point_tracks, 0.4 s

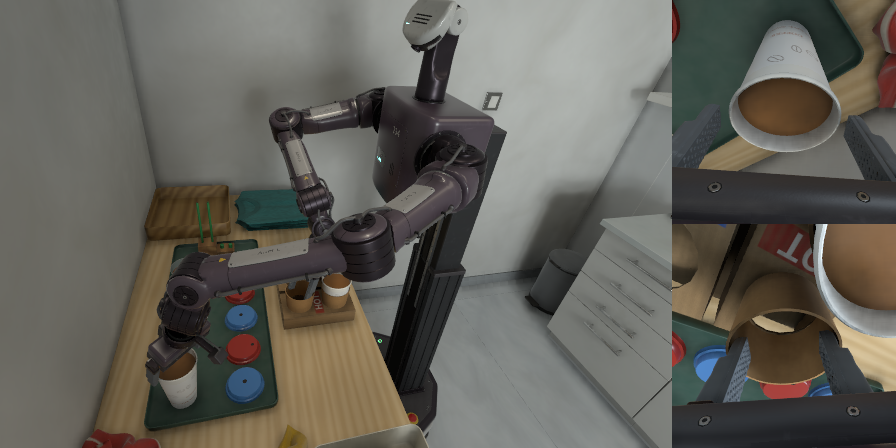R -104 192 1039, -31 91 29, 75 42 -51, 55. L -342 291 770, -38 67 65, -51 44 -74, 100. Base. Camera 838, 9 -83 -55
0: (311.1, 252.9, 1.004)
1: (290.1, 283.0, 1.058)
2: (308.3, 296.4, 1.019)
10: (180.4, 332.9, 0.693)
11: (150.0, 380.5, 0.725)
12: (197.1, 340.2, 0.815)
base: (0.000, 0.000, 0.000)

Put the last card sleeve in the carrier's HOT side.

0: (311.3, 253.5, 1.006)
1: (290.1, 283.4, 1.060)
2: (308.6, 297.0, 1.021)
10: (179.3, 337.2, 0.704)
11: (149.3, 383.9, 0.737)
12: (195.8, 343.8, 0.826)
